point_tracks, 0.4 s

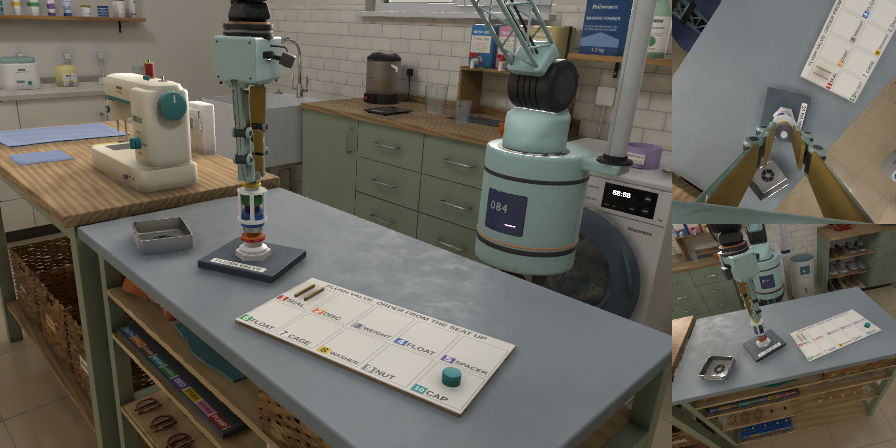R -164 -112 1120, -3 94 33, -31 31 -90, 32. Camera 477, 3 -94 -33
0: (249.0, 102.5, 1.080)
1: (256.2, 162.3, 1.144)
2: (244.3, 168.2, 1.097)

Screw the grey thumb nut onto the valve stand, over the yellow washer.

0: (249.1, 102.5, 1.080)
1: (255.1, 164.7, 1.125)
2: (245.7, 165.8, 1.115)
